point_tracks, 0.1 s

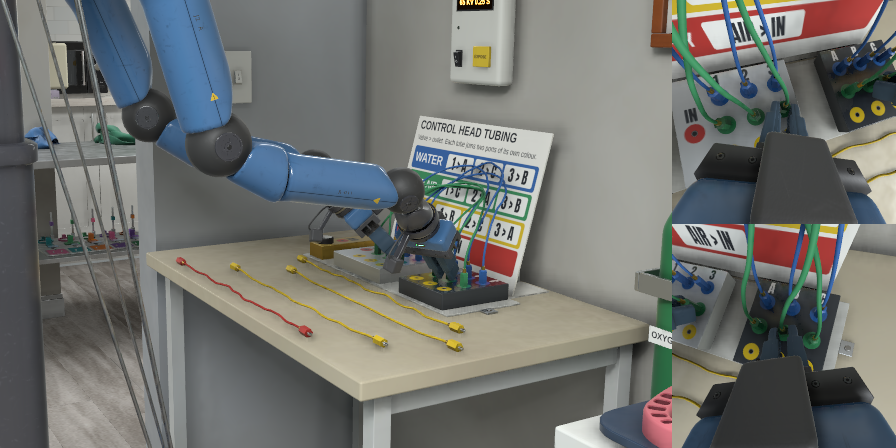R 196 81 1693, 40 61 69, 81 10 -57, 14. L 112 53 1837, 68 70 20, 8 20 -98, 14. Base. Camera 466, 1 -98 -20
0: (422.1, 227.9, 1.611)
1: (436.8, 267.3, 1.703)
2: (453.5, 269.8, 1.684)
10: (350.8, 206.6, 1.813)
11: (394.4, 252.4, 1.821)
12: (391.9, 248.4, 1.854)
base: (0.000, 0.000, 0.000)

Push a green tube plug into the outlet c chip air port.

0: (423.0, 235.4, 1.615)
1: (439.9, 276.0, 1.702)
2: (450.0, 277.6, 1.691)
10: (351.6, 213.2, 1.816)
11: (393.4, 259.2, 1.831)
12: (391.9, 256.8, 1.850)
